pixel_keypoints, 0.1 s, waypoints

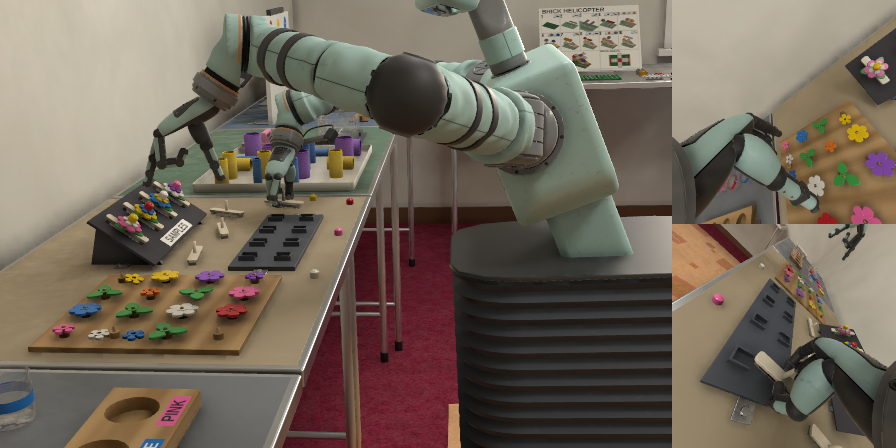R -104 -32 1667, 4 96 28, -44 27 -86, 4, tips 15 27 90, 16 49 91, 5 38 53. L -211 -65 1208, 5 96 28, 98 -9 16, 61, tips 13 11 103, 13 -89 104, 5 -36 63. Base. Camera 453, -4 -96 -28

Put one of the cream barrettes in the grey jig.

R446387492451478491449482493t501511495i501490495m500500500 L339301500379425500317435500t500500500i500500500m500500500 B501500500
